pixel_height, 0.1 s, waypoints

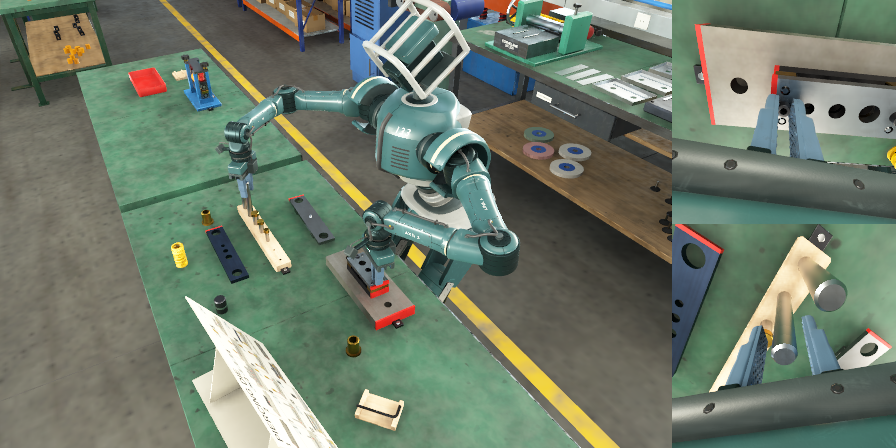R -326 943 1435, 0 100 0, 30 0 95, 36. L 73 983 1045, 0 100 -1, -34 0 94, 12. Base. Camera 1067, -2 61 80, 100 4 0

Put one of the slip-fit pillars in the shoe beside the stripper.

R247193108500500500465 L376277085500500500510 B500500500
